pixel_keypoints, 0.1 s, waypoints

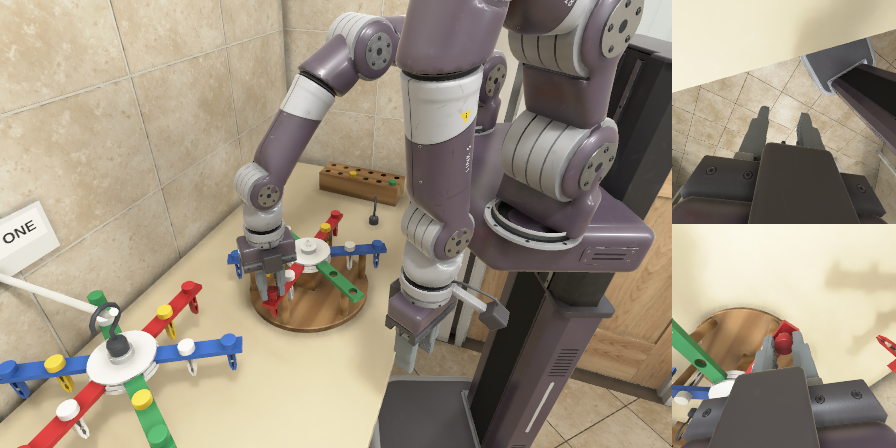R -123 125 757, 0 83 56, -92 22 -32, 23. L 115 187 579, 0 82 57, 72 -39 57, 38. Base. Camera 1465, 1 -83 -56

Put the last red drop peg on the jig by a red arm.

R430528511441600505431604515 L588598503588670501565704501 B500500500
